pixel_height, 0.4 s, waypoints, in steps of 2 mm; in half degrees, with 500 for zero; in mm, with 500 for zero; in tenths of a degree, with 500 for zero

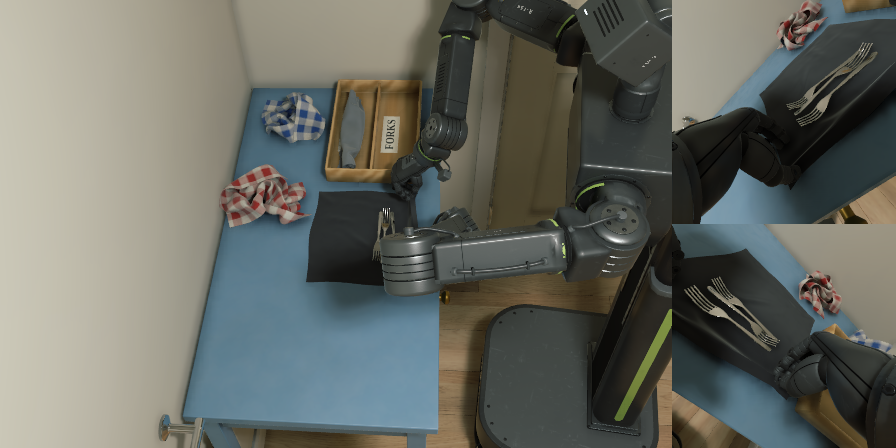R 60 1340 1090, 14 99 -1, -99 14 8, 0, tips 13 39 102, 18 45 105, 4 45 105, -11 41 102, -23 43 92. L 42 1361 892, -1 100 0, 100 1 -8, 32, tips 12 -17 104, 17 -62 105, 3 -62 105, -11 -62 102, -23 -64 92. Base. Camera 2154, -6 79 60, 100 8 0

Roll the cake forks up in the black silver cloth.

R409194407500500500501t501507497i499493497m500497499r500500500l500500500 L407275395500500501478t502485497i500508499m500504499r500506500l500507500 B500500500
